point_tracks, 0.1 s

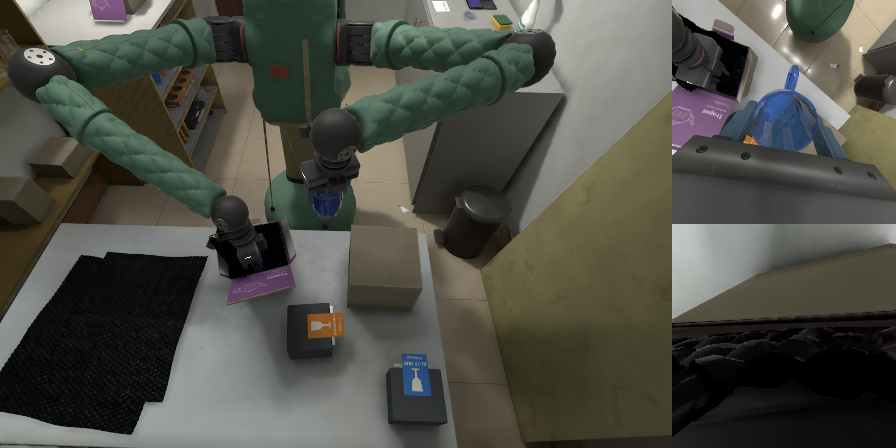R -207 131 931, 23 75 62, -27 -56 78, 26. L -21 -71 759, -10 38 92, 92 -33 24, 73. Base. Camera 1657, 1 -57 -82
0: (243.8, 238.9, 0.856)
1: (261.9, 275.4, 0.912)
2: (260.3, 264.3, 0.949)
10: (330.2, 162.9, 0.649)
11: (344.2, 185.8, 0.770)
12: (306.7, 198.1, 0.748)
base: (0.000, 0.000, 0.000)

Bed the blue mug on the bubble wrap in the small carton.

0: (238.2, 222.8, 0.817)
1: (257.5, 262.0, 0.873)
2: (256.0, 251.0, 0.909)
10: (332.5, 132.2, 0.633)
11: (345.4, 160.8, 0.753)
12: (309.2, 172.0, 0.733)
